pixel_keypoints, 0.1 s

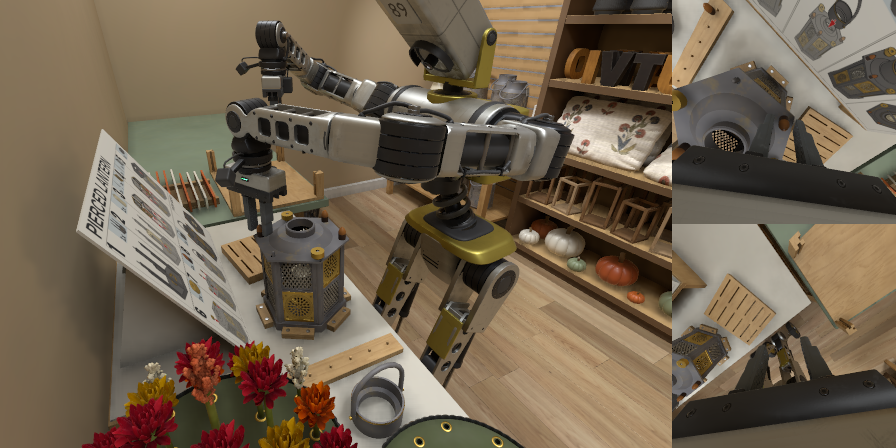R -157 -272 977, 0 88 48, -1 -48 88, 45. L -149 4 715, -1 88 48, -83 -27 48, 28. Base. Camera 546, 0 -88 -48

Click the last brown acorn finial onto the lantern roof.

L417399483414484484433493484
